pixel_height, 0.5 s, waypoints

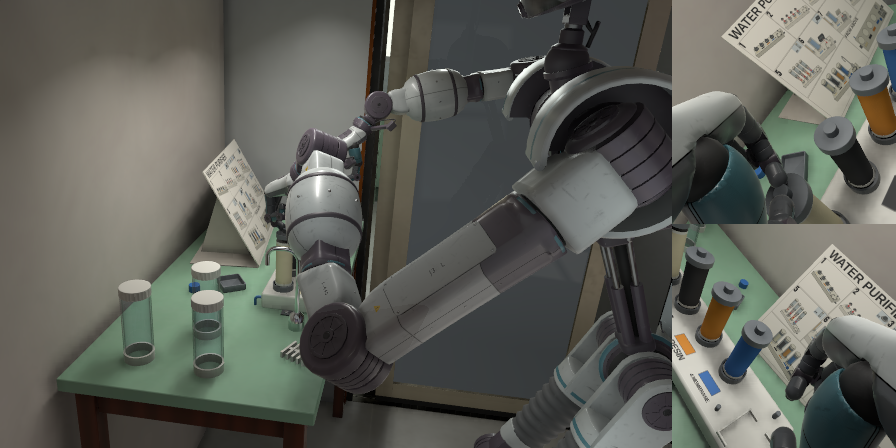R 36 460 1597, 0 100 0, -93 0 -36, 17, tips 24 32 133, 26 84 135, 8 54 93. L -94 480 1228, -2 100 2, 76 3 -65, 3, tips 24 -39 132, 27 -70 135, 9 -56 79. Base. Camera 663, 2 34 94, 100 -6 0

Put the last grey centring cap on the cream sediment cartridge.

R338183204500500500501t500500500i500500500m500501499 L282234178501500501497t502493498i501507497m500501501 B500500500
